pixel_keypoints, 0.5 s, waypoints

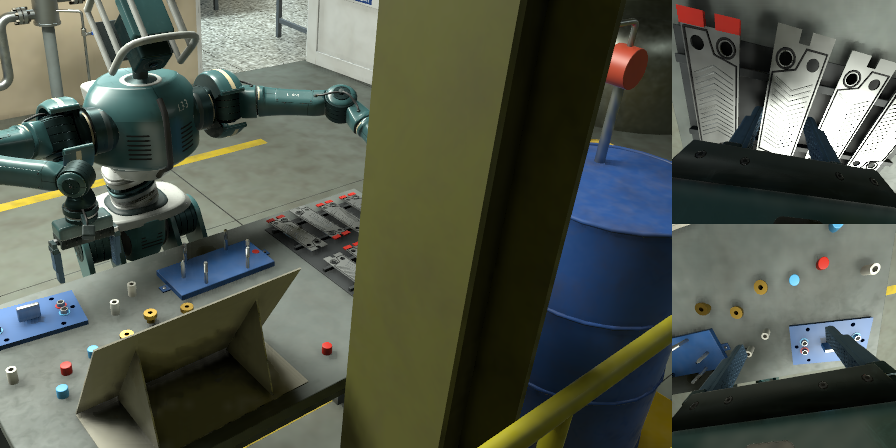R -522 92 1521, -5 87 50, -77 28 -57, 110. L 171 64 1930, -6 86 50, -78 27 -56, 58. Base. Camera 1041, 6 -86 -50

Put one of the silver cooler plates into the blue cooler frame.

R247490500 L550449478535513482557505476 B500500500
